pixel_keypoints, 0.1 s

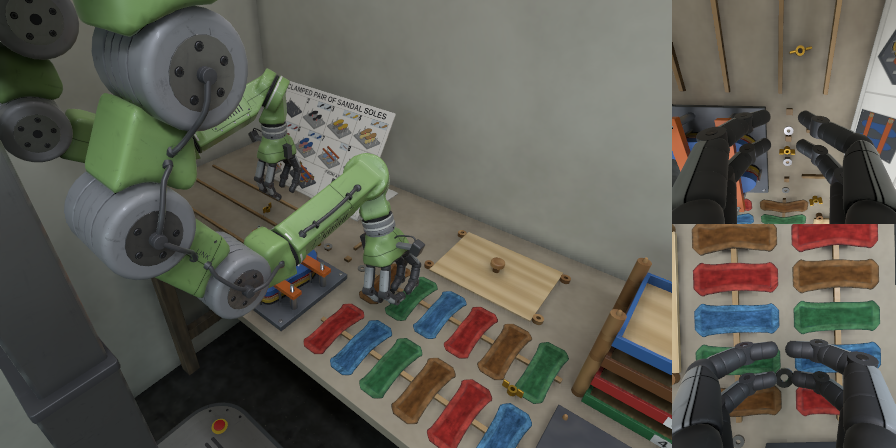R 123 144 873, 28 89 36, -67 45 -60, 6, tips 18 -13 128, 18 9 128, -18 15 130, -18 -16 130. L -141 -89 1120, 1 81 59, 67 -44 60, 29, tips 19 22 146, 18 -23 147, -18 -23 147, -18 23 146. Base. Camera 709, -1 -81 -59

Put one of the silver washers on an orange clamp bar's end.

R520507526538582524531589528t500499500i500499500m500493497r500506497 L438382498451441499436452499t500500500i500500500m500500500r500500500 B500500500
